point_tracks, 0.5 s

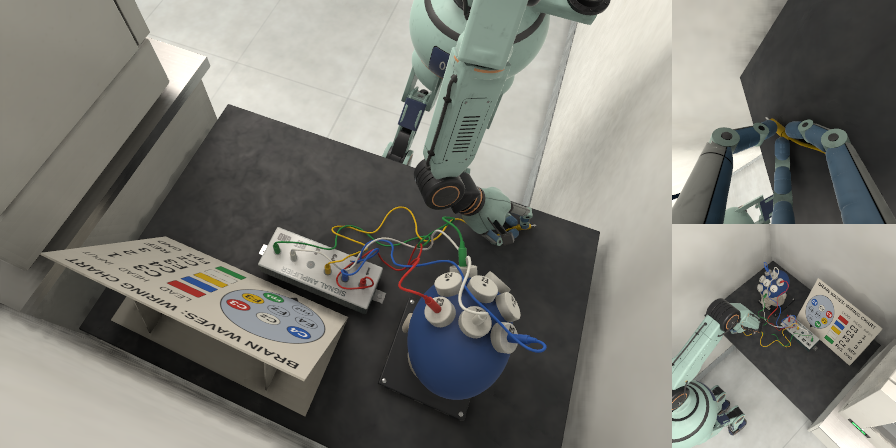R 374 5 903, 77 32 56, -64 28 72, 12, tips 0 -18 147, 11 5 145, -11 4 146. Base. Camera 839, -1 -42 -91
0: (480.5, 206.2, 0.837)
1: (520.8, 223.4, 0.892)
2: (506.6, 227.6, 0.915)
3: (0.000, -0.018, 0.147)
4: (0.011, 0.005, 0.145)
5: (-0.011, 0.004, 0.146)
base: (0.000, 0.000, 0.000)

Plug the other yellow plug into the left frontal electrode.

0: (480.3, 206.7, 0.838)
1: (517.9, 224.5, 0.898)
2: (509.1, 227.2, 0.912)
4: (-0.001, 0.001, 0.140)
5: (0.001, 0.000, 0.140)
